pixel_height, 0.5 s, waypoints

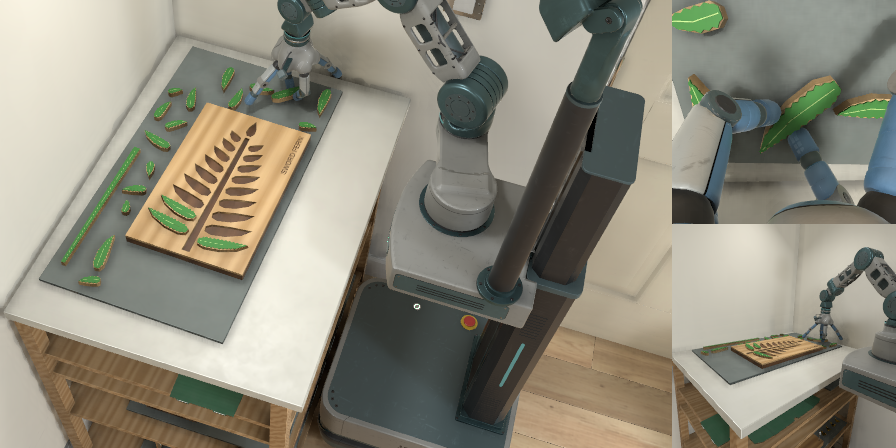R 10 1451 1442, 0 100 0, -46 0 89, 17, tips 0 -17 157, 116 0 145, 0 19 158, -116 0 144. Base. Camera 1491, 6 81 59, 100 -8 0

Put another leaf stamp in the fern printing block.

R294078074500500500485t500504498i500500500m500494498r502500502
